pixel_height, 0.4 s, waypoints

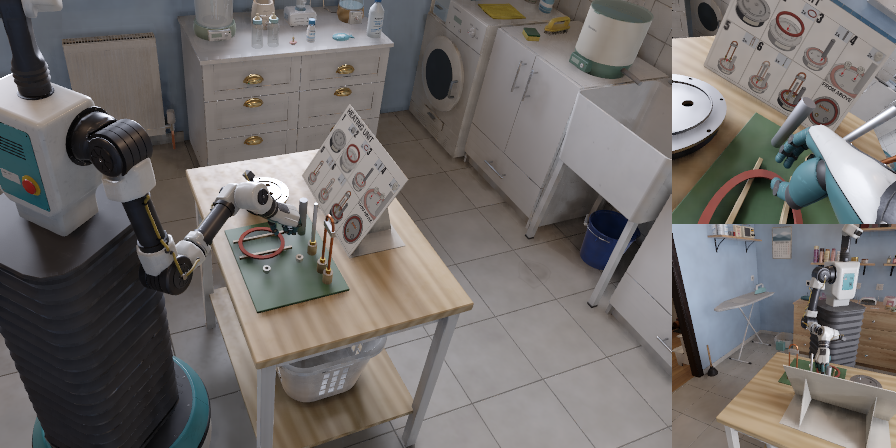R -52 1181 1320, -6 99 16, 92 0 38, 20, tips 15 29 124, 24 65 125, 6 65 125, -10 40 66, -22 39 59. Base. Camera 1233, 6 65 76, 100 -9 0

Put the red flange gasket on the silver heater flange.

R281237023500500501501t500500500i500500500m500500500r500500500l500500500 B500500500
